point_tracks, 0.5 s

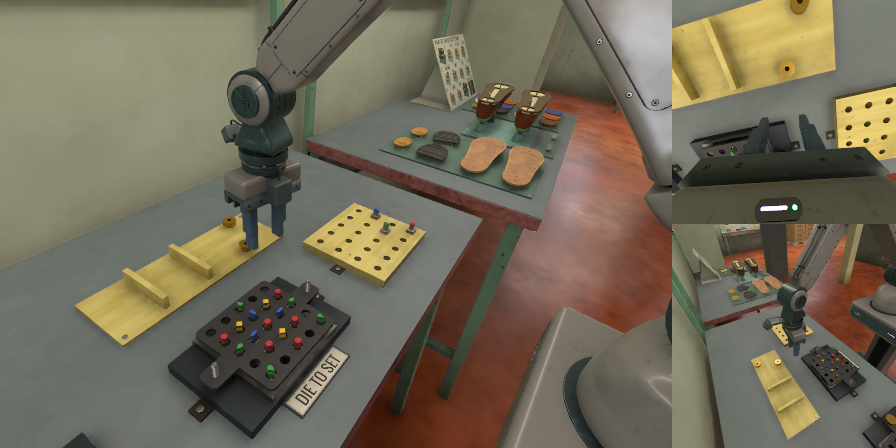R -116 17 615, -9 83 55, 66 -37 66, 42. Base. Camera 448, 9 -83 -55
0: (262.9, 166.6, 0.549)
1: (248.8, 240.9, 0.595)
2: (278.5, 226.1, 0.636)
base: (0.000, 0.000, 0.000)

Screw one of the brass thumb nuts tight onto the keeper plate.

0: (243.6, 156.7, 0.593)
1: (247.8, 230.1, 0.634)
2: (244.9, 210.7, 0.684)
